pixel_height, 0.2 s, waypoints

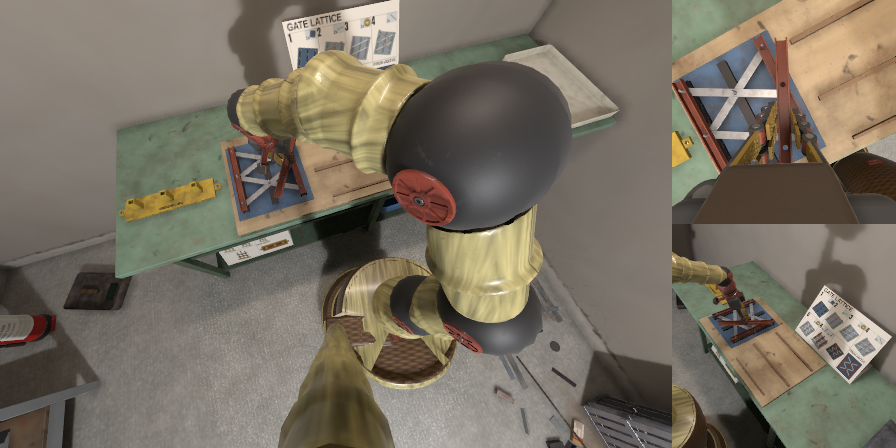R -161 593 452, 2 94 33, 99 1 -11, 22. Base. Camera 711, 0 93 36, 100 0 0

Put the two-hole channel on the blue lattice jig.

R273157116504481501494
